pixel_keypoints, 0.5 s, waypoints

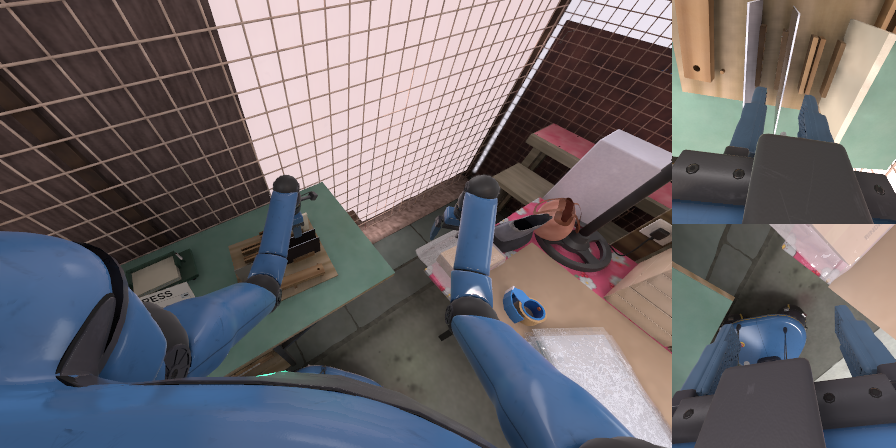R 369 46 806, 0 59 81, 97 19 -14, 94. L -150 22 918, -1 59 81, -44 -73 53, 34. Base. Camera 903, 0 -59 -81

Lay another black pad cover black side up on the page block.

R626485499 L456489544458510539463526540 B500500500
